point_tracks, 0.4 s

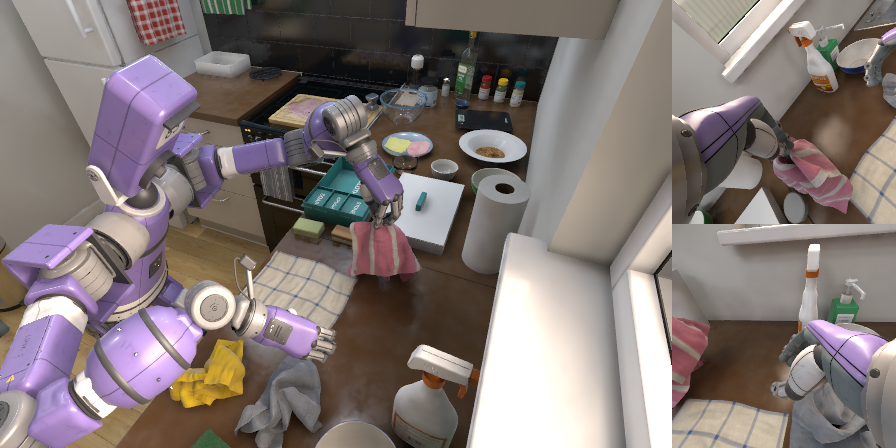R -35 200 722, 36 27 89, 83 35 -44, 36, tips 15 21 124, 21 72 125, 4 72 125, -13 73 122. L 89 -5 796, 7 73 68, -66 -47 58, 0, tips 11 -44 124, 22 -49 125, 1 -53 127, -12 -47 122. Base. Camera 754, -5 -75 -66
0: (287.0, 326.7, 0.615)
1: (305.1, 321.4, 0.734)
2: (328.8, 335.3, 0.710)
3: (0.015, 0.021, 0.124)
4: (0.021, 0.072, 0.125)
5: (0.004, 0.072, 0.125)
6: (-0.013, 0.073, 0.122)
10: (377.6, 173.6, 0.715)
11: (374.0, 218.4, 0.802)
12: (380.9, 222.9, 0.790)
13: (0.011, -0.044, 0.124)
14: (0.022, -0.049, 0.125)
15: (0.001, -0.053, 0.127)
16: (-0.012, -0.047, 0.122)
base: (0.000, 0.000, 0.000)

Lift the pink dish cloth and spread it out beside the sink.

0: (293.2, 322.4, 0.638)
1: (314.5, 312.8, 0.757)
2: (336.9, 327.0, 0.730)
6: (-0.013, 0.074, 0.122)
10: (376.7, 170.6, 0.718)
11: (371.7, 216.3, 0.803)
12: (379.9, 219.6, 0.794)
13: (0.020, -0.083, 0.102)
14: (0.018, -0.025, 0.112)
15: (0.005, -0.038, 0.119)
16: (-0.012, -0.047, 0.121)
